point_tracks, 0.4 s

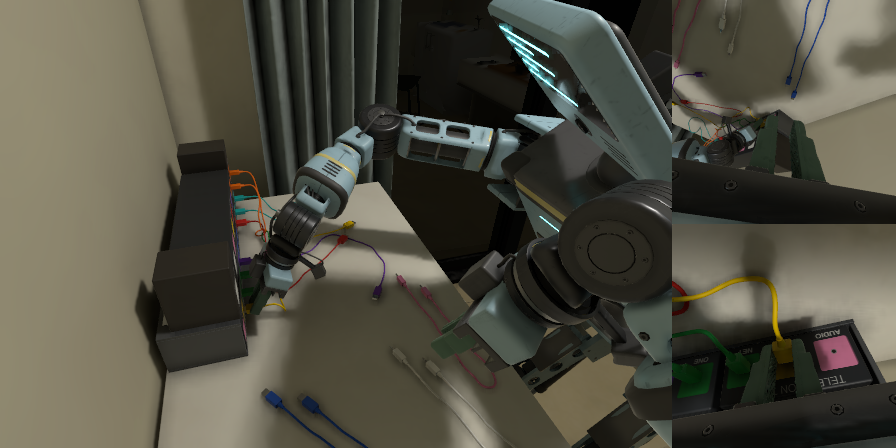R -168 168 835, -46 80 39, 25 54 -81, 18. L 121 122 423, -37 54 76, -63 45 -63, 14. Base. Camera 1433, -2 -83 -56
0: (277.6, 259.5, 0.788)
1: (254.0, 297.0, 0.850)
2: (255.5, 309.6, 0.820)
10: (533.4, 291.2, 0.333)
11: (441.7, 348.3, 0.412)
12: (456.3, 327.8, 0.434)
base: (0.000, 0.000, 0.000)

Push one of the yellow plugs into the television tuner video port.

0: (270.8, 261.0, 0.787)
1: (247.4, 299.8, 0.845)
2: (248.3, 309.4, 0.822)
10: (532.4, 292.0, 0.332)
11: (441.1, 349.0, 0.412)
12: (455.8, 328.4, 0.434)
